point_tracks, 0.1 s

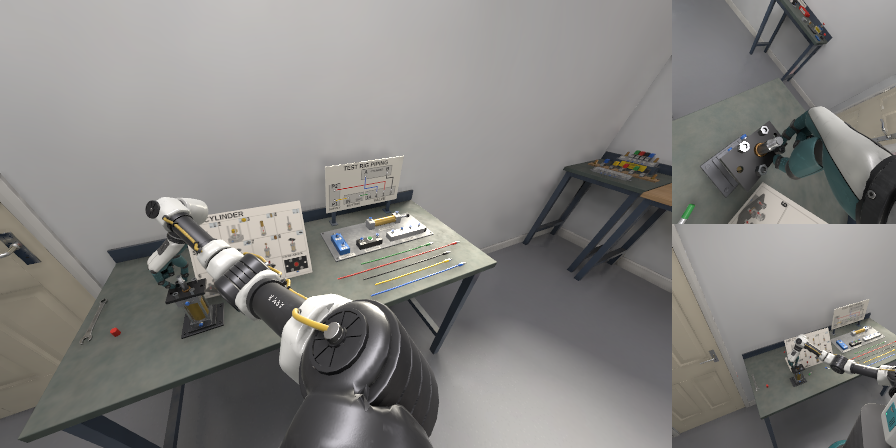R -472 172 667, 0 82 58, -74 39 -55, 8, tips 14 31 124, 18 62 126, 7 45 70, -10 41 63, -22 41 56. Base. Head -74 35. Camera 1564, 0 -82 -57
0: (157.9, 250.8, 0.598)
1: (181.5, 278.5, 0.674)
2: (170.9, 283.4, 0.659)
3: (0.014, 0.031, 0.124)
4: (0.018, 0.062, 0.126)
5: (0.007, 0.045, 0.070)
6: (-0.010, 0.041, 0.063)
7: (-0.022, 0.041, 0.056)
base: (0.000, 0.000, 0.000)
head: (-1.300, 0.608)

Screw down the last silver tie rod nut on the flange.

0: (157.8, 250.8, 0.598)
1: (180.2, 279.0, 0.673)
2: (172.1, 282.8, 0.661)
3: (0.003, 0.036, 0.124)
4: (0.028, 0.056, 0.126)
5: (0.007, 0.045, 0.069)
head: (-1.299, 0.608)
